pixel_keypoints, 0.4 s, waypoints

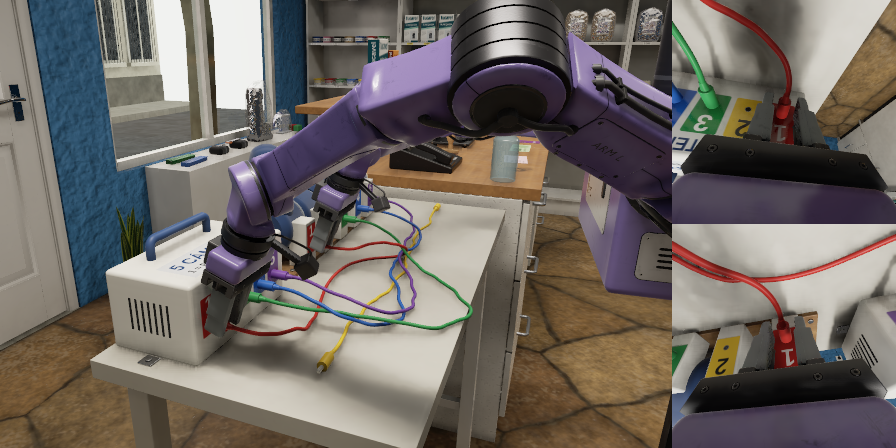R -27 34 1048, -32 85 42, -38 29 -88, 28. L -158 134 748, -31 85 42, -39 29 -87, 28. Base. Camera 428, 0 -95 -32

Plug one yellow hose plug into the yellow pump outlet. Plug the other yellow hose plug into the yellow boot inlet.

R520411502506487505494496507 L412514490381636483397612487 B501500499
